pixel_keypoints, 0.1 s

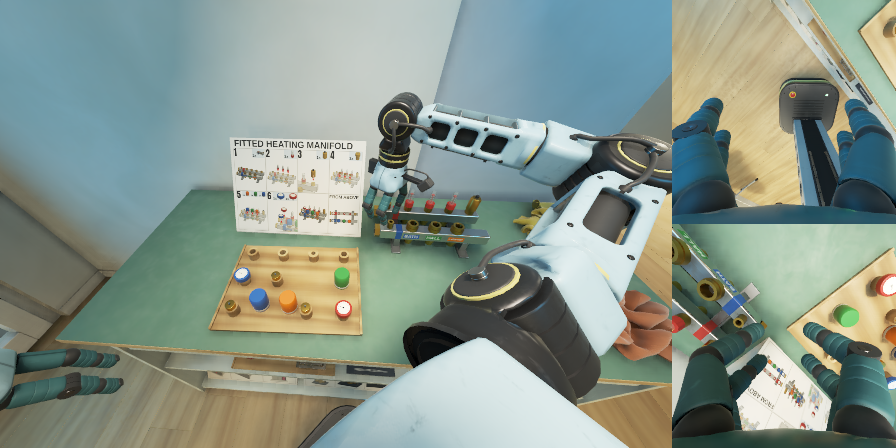R 117 -31 550, 1 72 69, -67 52 -53, 36, tips 18 -26 131, 19 26 131, -19 26 131, -19 -26 131. L -347 224 261, 0 72 69, 75 -45 48, 112, tips 19 66 131, 19 -66 131, -19 -66 131, -19 66 131. Base. Head -41 44. Camera 550, 0 -72 -69

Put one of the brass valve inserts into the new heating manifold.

R524430470526486475513504470i500500500m500499500r500500500 L104755501273719501127861501 B500500500
